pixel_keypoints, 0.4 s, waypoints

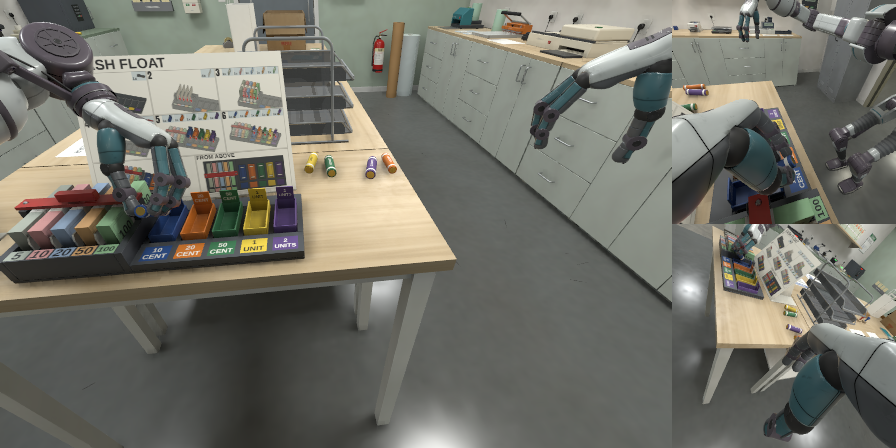R 399 -131 478, 1 78 62, -85 -32 41, 88, tips 21 3 153, 30 112 154, 6 112 155. L -306 -32 471, 3 99 10, -99 4 -10, 15, tips 22 -41 153, 30 -75 155, 6 -76 154. Base. Head -7 39. Camera 370, 0 -78 -62

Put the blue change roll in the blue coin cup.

R787256500786391497704369502t500500500i500500500m500500500 L304356505304471505317470502t504476492i499516494m501508497 B500500500
